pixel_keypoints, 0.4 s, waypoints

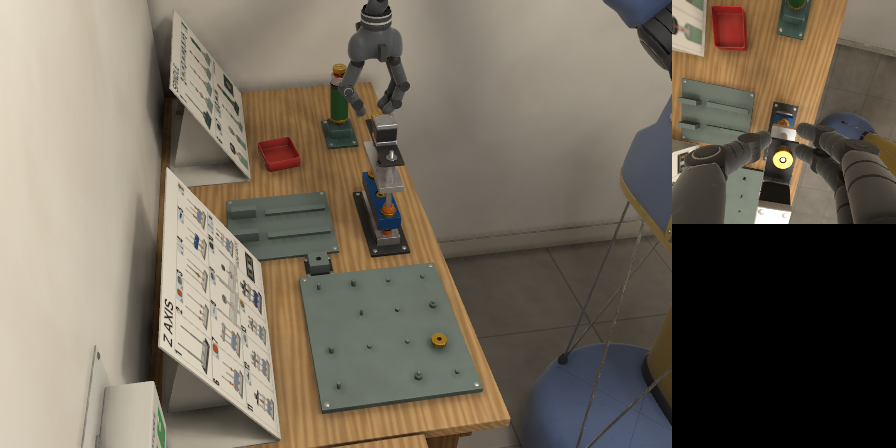R 78 -249 1456, 0 77 63, 95 -19 23, 30, tips 0 -28 177, 15 25 178, -15 25 178. Base. Camera 976, 0 -77 -64

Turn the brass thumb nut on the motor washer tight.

R548258474536341476555335476t500501499i500501500m500500500 B500500498
